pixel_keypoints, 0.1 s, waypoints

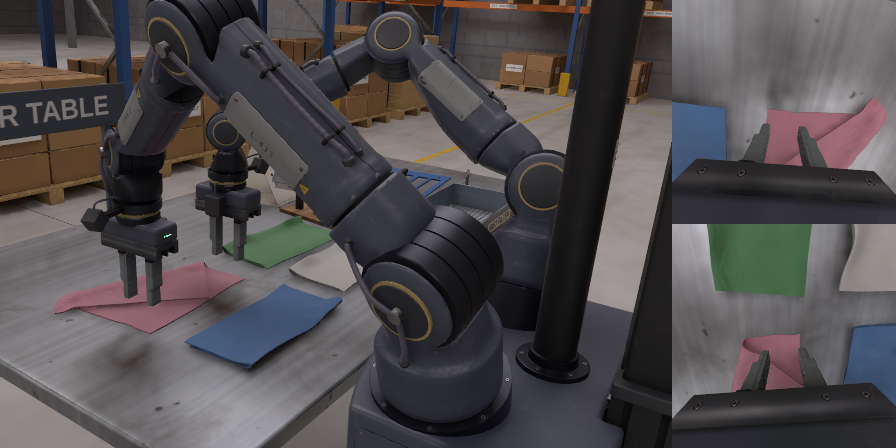R -196 48 1148, -6 94 33, 88 21 -44, 38. L -297 106 970, -6 94 33, -88 -20 43, 37. Base. Camera 491, 5 -94 -33

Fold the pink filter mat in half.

R392455504379544504405555504 L302507499293609500319624500 B500500500
